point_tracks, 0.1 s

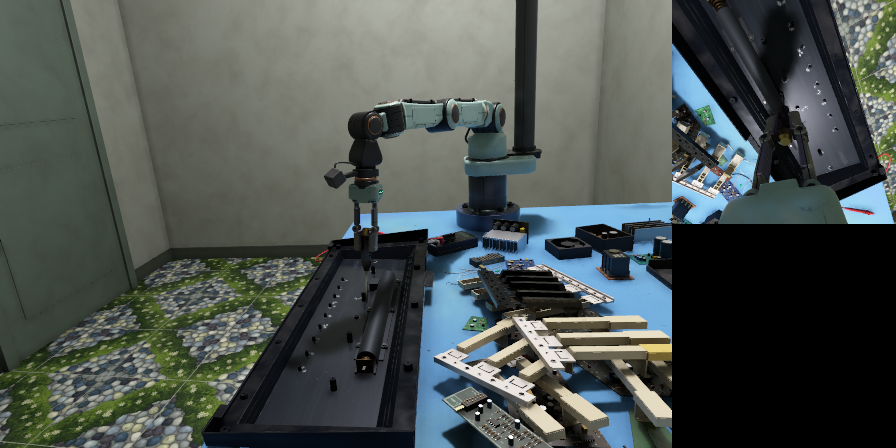R 53 31 800, 1 99 17, -90 -6 42, 14. Camera 391, -10 -96 -28
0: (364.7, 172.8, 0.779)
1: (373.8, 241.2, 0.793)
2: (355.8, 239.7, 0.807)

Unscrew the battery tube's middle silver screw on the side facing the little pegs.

0: (366.8, 175.0, 0.777)
1: (372.1, 243.3, 0.793)
2: (361.6, 242.4, 0.802)
